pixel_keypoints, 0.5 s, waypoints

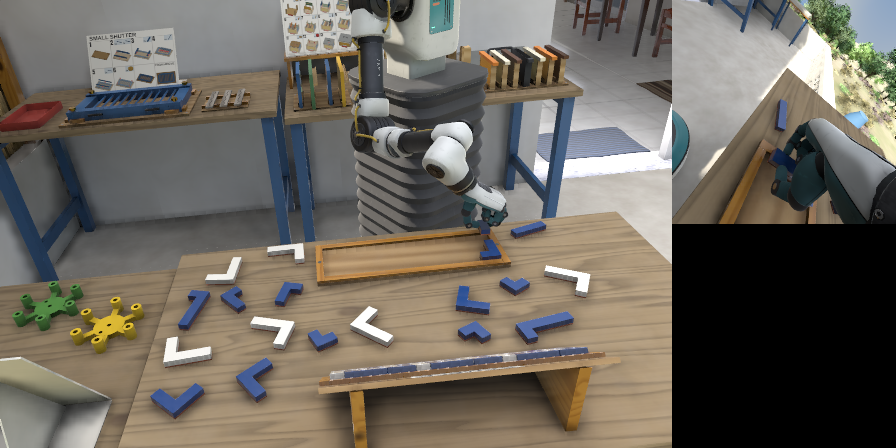R 346 11 1229, 8 85 52, 100 -9 0, 8, tips 18 30 107, 18 62 108, 6 45 62, -10 43 56, -22 42 51. Base. Camera 1536, -8 -85 -52

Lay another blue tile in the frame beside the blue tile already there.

R650439503643507503652506503t501510494i502488494m500500500r500500500l501499500 B500500500
